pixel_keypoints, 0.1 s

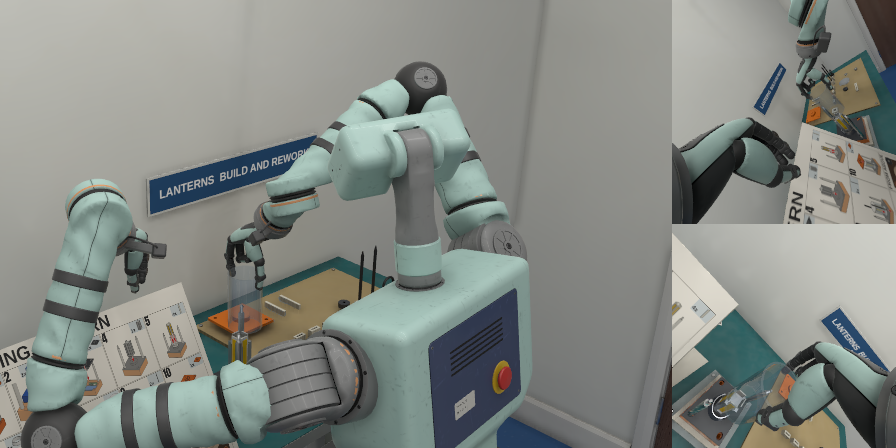R -155 90 1615, -4 92 39, -73 -30 61, 37, tips 13 5 105, 12 71 106, 5 38 53. L -295 84 1402, -4 84 54, -6 54 -84, 9, tips 13 -29 105, 18 -50 105, 4 -50 106. Base. Camera 957, 5 -92 -39

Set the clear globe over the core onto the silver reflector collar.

R406487502414590505397578499t499514500i502487499m500500500 L295481500299591501303576499i500500499m500500500 B500500500
